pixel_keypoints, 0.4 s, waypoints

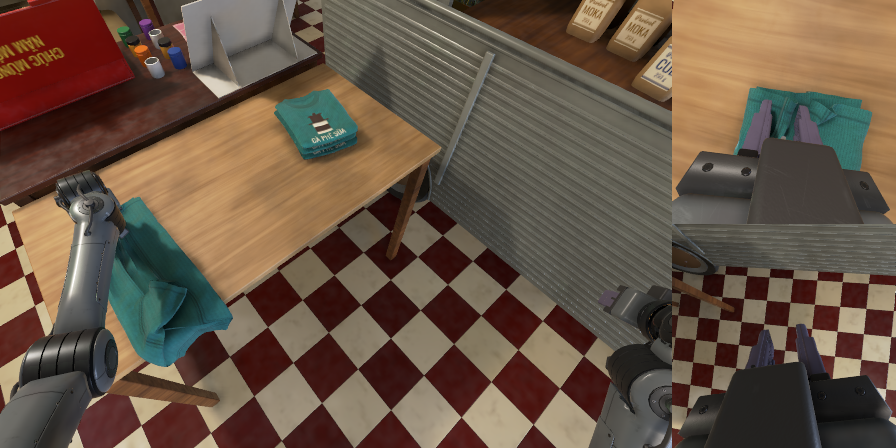R 501 143 564, 32 3 95, 82 48 -30, 30. L -606 -13 829, -44 26 86, 71 -48 51, 30. Base. Head 8 58. Camera 1506, 0 -53 -85

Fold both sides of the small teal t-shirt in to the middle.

R824645500 L259460482280475485259489486 B500500500 E499500
